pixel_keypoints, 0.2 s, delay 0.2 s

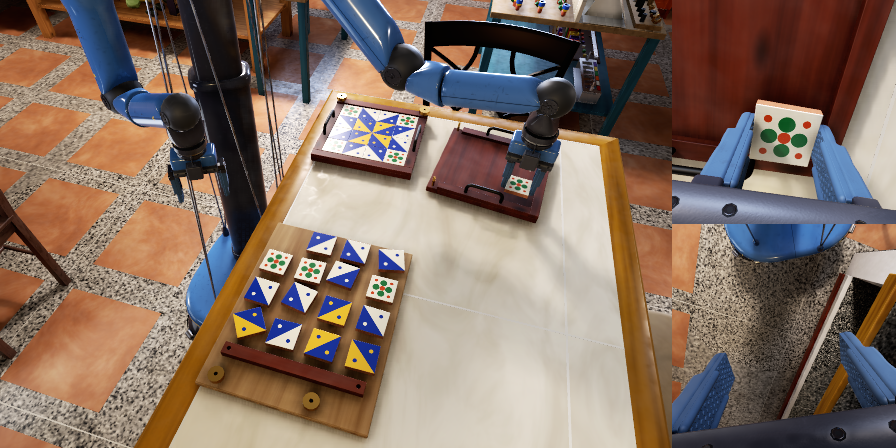R -313 -76 1104, -1 67 74, 98 -16 15, 94. L 414 -90 1055, -1 67 74, 91 32 -27, 51. Base. Camera 1793, 1 -67 -74

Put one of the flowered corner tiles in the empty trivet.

R356391500 L694385509692454508663441507 B500500500
